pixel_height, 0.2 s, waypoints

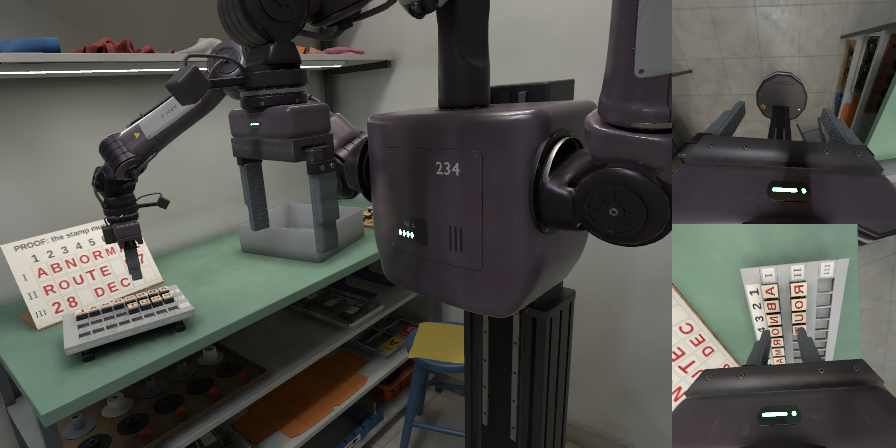R -481 340 938, 0 100 0, 53 0 -85, 38. L -58 126 442, 0 100 0, -65 0 76, 110. Base. Camera 469, -2 27 96, 100 8 0

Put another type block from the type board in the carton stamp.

R140261139500500500500 L288226344500500500500 B500500500
